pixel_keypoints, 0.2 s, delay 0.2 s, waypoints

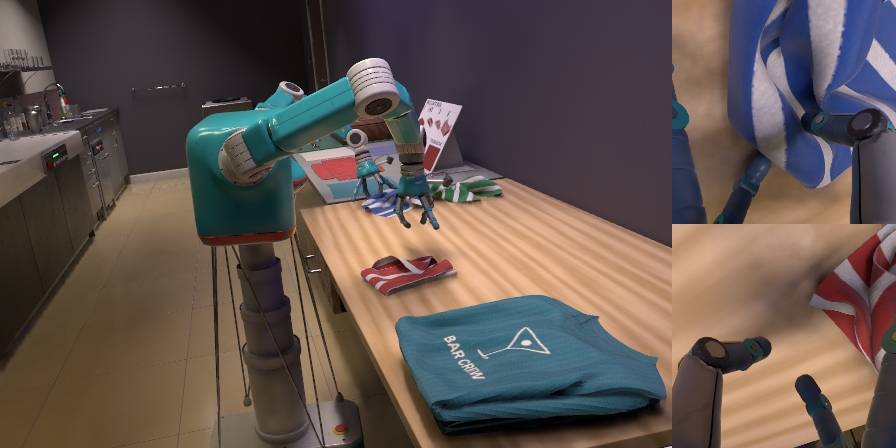R 205 -6 1557, 9 95 30, -90 21 -38, 30, tips 0 -22 123, 95 0 110, 0 21 123, -95 0 110. L 141 -95 2124, 31 95 -4, 50 -20 -84, 35, tips 0 25 122, 94 0 110, 0 -23 121, -96 0 109. Base. Camera 1357, -11 -95 -29

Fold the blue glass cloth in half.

R575428500585493499571498501t500501500i502500498m500501500r498500499 L528410501542455502535461498t500498500i501500499m500503500r500500500 B500500500
